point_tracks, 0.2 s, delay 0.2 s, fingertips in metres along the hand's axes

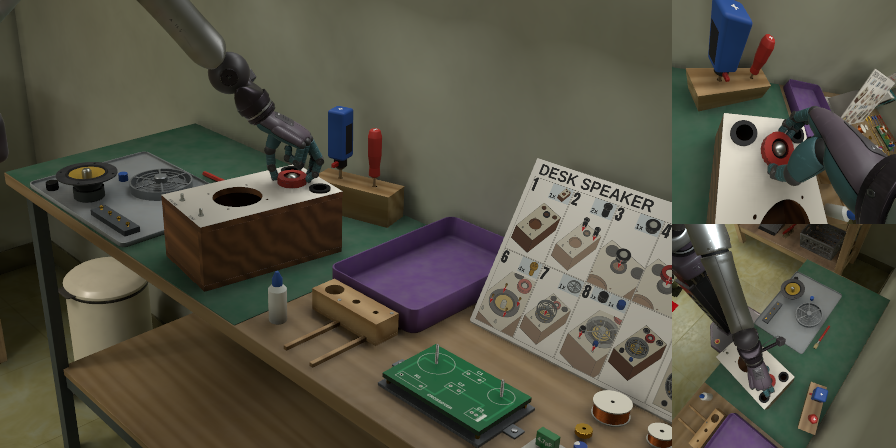R -85 -97 1767, -1 90 44, 100 0 4, 50, tips 17 14 125, 24 80 125, 7 78 125, -10 42 56, -22 41 51. Base. Camera 821, 1 -90 -43
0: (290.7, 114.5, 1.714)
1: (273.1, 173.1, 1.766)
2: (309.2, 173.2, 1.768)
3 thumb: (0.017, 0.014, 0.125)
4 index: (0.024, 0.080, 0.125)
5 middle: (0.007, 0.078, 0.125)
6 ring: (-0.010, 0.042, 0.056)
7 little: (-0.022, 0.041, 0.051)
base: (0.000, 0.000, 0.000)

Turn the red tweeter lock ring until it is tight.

0: (289.6, 113.4, 1.718)
1: (280.6, 168.7, 1.786)
2: (300.2, 176.0, 1.753)
3 thumb: (0.017, 0.028, 0.123)
4 index: (0.023, 0.070, 0.124)
5 middle: (0.007, 0.070, 0.123)
7 little: (-0.021, 0.041, 0.051)
